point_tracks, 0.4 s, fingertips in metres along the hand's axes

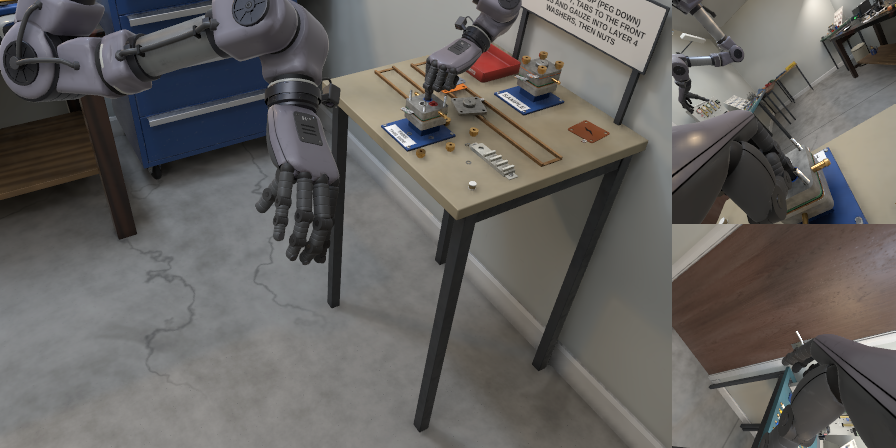R -58 4 758, -38 87 31, 56 49 -67, 96, tips 15 -12 123, 26 105 124, 5 106 125, -16 106 122, -40 102 103. L 207 -281 1403, -27 83 49, 76 -13 64, 0, tips 21 -44 80, 20 -46 124, 5 -44 74, -11 -40 66, -27 -37 59. Base. Camera 797, 3 -75 -66
0: (324.7, 134.0, 0.721)
1: (263.0, 203.5, 0.797)
2: (312.8, 251.3, 0.719)
3 thumb: (0.015, -0.012, 0.123)
4 index: (0.026, 0.105, 0.124)
5 middle: (0.005, 0.106, 0.125)
6 ring: (-0.016, 0.106, 0.122)
7 little: (-0.040, 0.102, 0.103)
10: (448.9, 42.5, 1.345)
11: (432.2, 95.2, 1.409)
12: (426.2, 95.2, 1.397)
13 thumb: (0.021, -0.044, 0.080)
14 index: (0.020, -0.046, 0.124)
15 middle: (0.005, -0.044, 0.074)
16 ring: (-0.011, -0.040, 0.066)
17 little: (-0.027, -0.037, 0.059)
base: (0.000, 0.000, 0.000)

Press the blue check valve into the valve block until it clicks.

0: (324.1, 133.9, 0.720)
1: (262.3, 203.4, 0.796)
2: (312.1, 251.3, 0.718)
10: (449.7, 41.1, 1.338)
11: (432.9, 94.1, 1.403)
12: (426.9, 94.1, 1.390)
13 thumb: (0.021, -0.044, 0.081)
14 index: (0.020, -0.051, 0.126)
